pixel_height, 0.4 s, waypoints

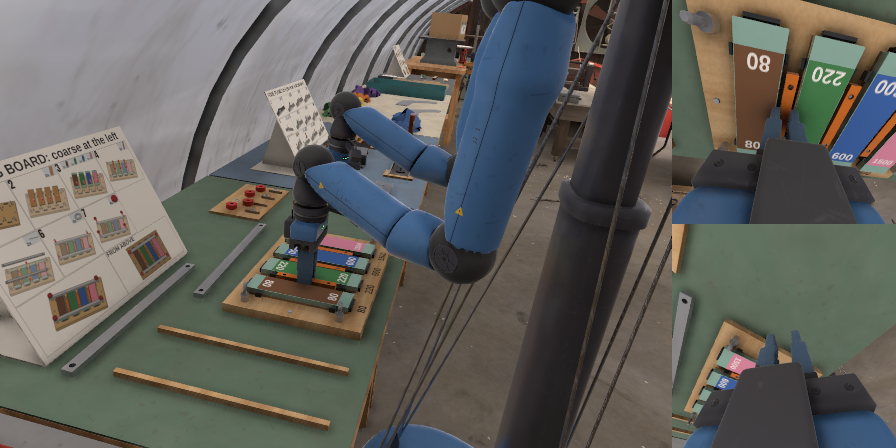R 39 436 1236, -2 100 1, 85 1 52, 22. L -15 486 902, 1 100 0, 24 0 97, 13. Base. Camera 530, 3 38 92, 100 -9 0

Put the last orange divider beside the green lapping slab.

R335195094500500500499 L305274044500500500515 B500500500
